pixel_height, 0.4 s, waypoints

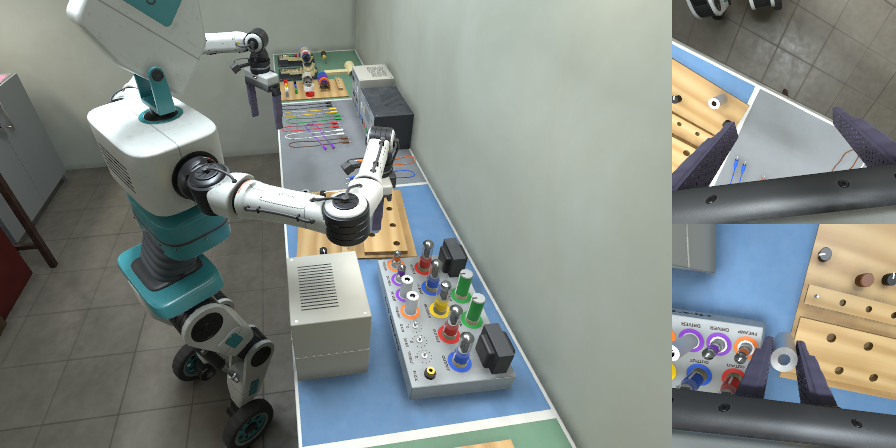R 102 741 892, 0 100 1, -11 -1 99, 29. L -248 633 1326, 0 100 0, -69 0 72, 128. Base. Camera 916, -1 64 77, 100 1 0

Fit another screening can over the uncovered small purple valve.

R400240193499500500471 L266118283500500500500 B500500500
